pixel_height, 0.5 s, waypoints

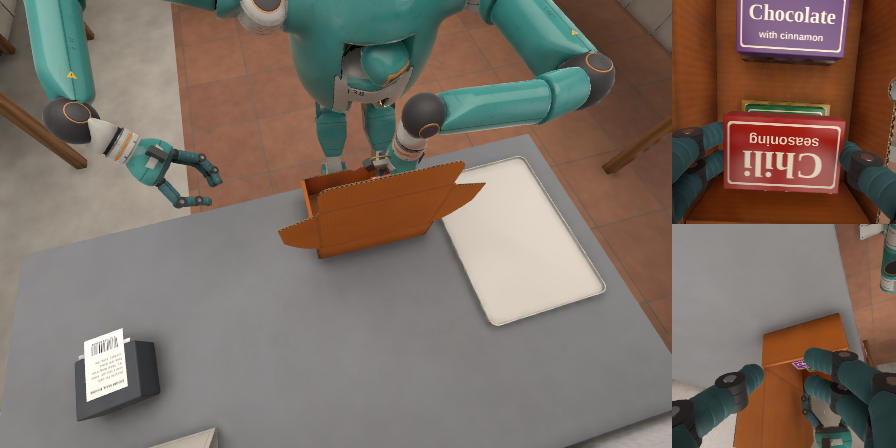R -270 564 324, 65 75 -11, 16 1 99, 29, tips 0 -24 145, 12 23 146, -12 23 147. L 110 639 366, -13 99 -3, -23 0 97, 78, tips 0 47 145, 12 -48 147, -12 -48 146. Base. Camera 753, -1 92 40, 100 1 0

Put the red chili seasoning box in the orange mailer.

R207189189500500500501t500500500i500500500m500500500 L382199059499501501485t500473496i500522498m500521498 B500500500
